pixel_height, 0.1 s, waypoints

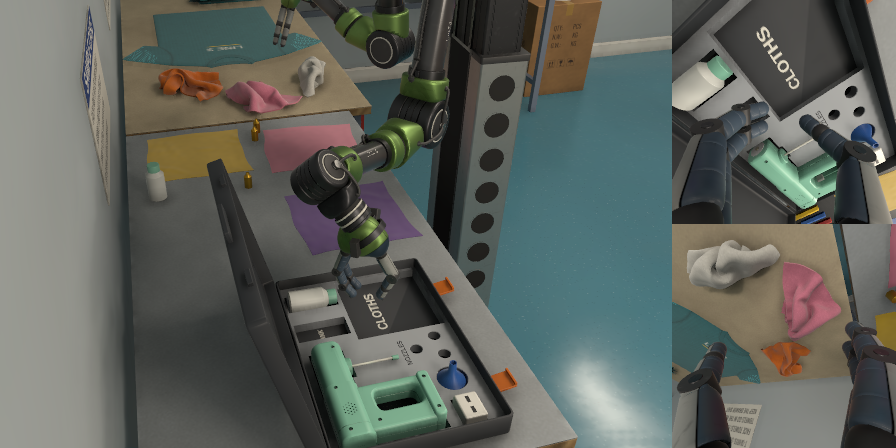R -155 641 2016, -24 94 24, -15 21 -97, 126, tips 0 -75 146, 12 74 147, -12 74 147. L 57 776 947, 9 100 1, 91 -8 -40, 34, tips 0 26 145, 12 -25 146, -12 -25 147. Base. Camera 884, 0 56 83, 100 0 0

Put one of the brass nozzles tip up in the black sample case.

R284027244500500500500 L339265102501528499500t500500500i500500500m500500499
